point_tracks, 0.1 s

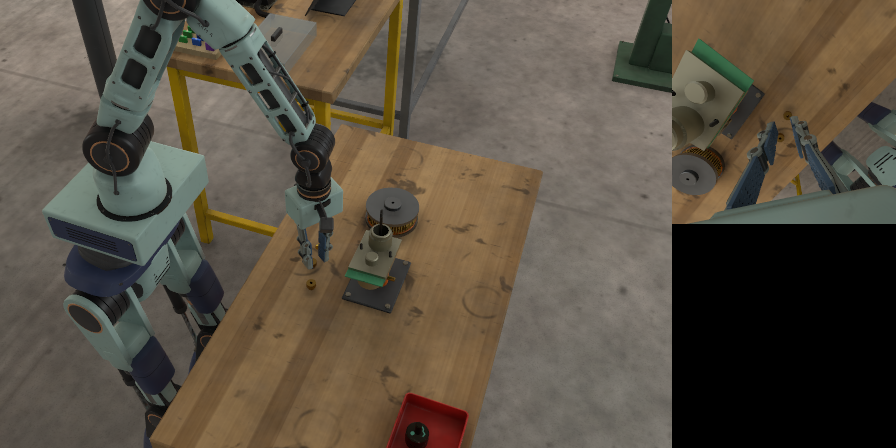R -42 63 1444, -1 70 72, -84 38 -38, 25. Base. Camera 1185, 0 -70 -71
0: (313.5, 212.2, 1.358)
1: (323.9, 249.5, 1.453)
2: (304.9, 258.3, 1.435)
base: (0.000, 0.000, 0.000)

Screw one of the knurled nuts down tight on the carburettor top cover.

0: (310.3, 225.3, 1.384)
1: (321.1, 262.0, 1.477)
2: (301.6, 269.8, 1.461)
